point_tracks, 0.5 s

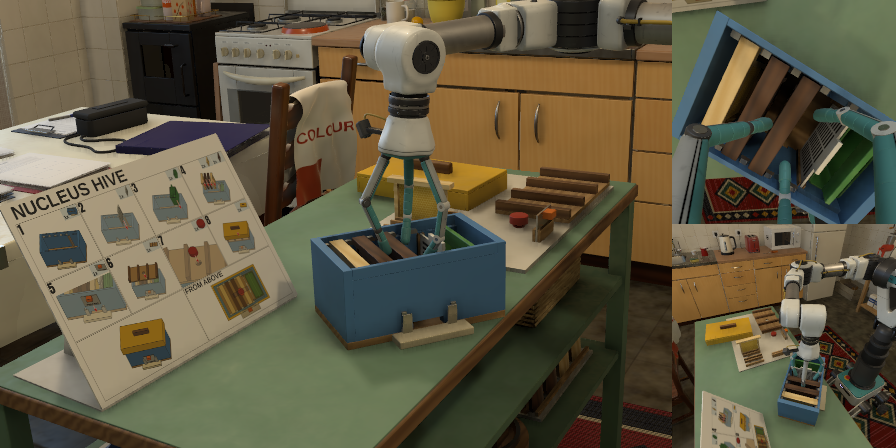R 100 34 1416, -3 95 30, 94 -8 34, 64, tips 0 -23 200, 39 24 201, -39 24 201. Base. Camera 631, -5 -94 -34
0: (404.5, 168.7, 1.380)
1: (375.1, 247.5, 1.402)
2: (425.3, 242.8, 1.430)
3: (0.000, -0.023, 0.200)
4: (0.039, 0.024, 0.201)
5: (-0.039, 0.024, 0.201)
base: (0.000, 0.000, 0.000)

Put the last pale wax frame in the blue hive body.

0: (404.9, 138.8, 1.399)
1: (377.3, 217.7, 1.420)
2: (425.4, 212.0, 1.453)
3: (0.000, -0.023, 0.199)
4: (0.040, 0.023, 0.200)
5: (-0.040, 0.024, 0.200)
